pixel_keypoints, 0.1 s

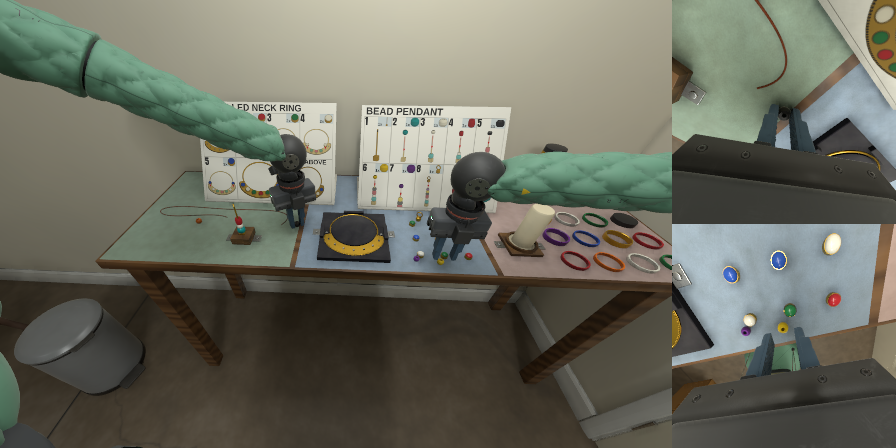R 258 71 600, 0 75 66, 100 4 -5, 30. L -112 -6 725, 0 75 66, 89 -30 34, 17. Head 7 41. Camera 488, 0 -75 -66

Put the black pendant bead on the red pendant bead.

R623484500 L455437489464489488455493492
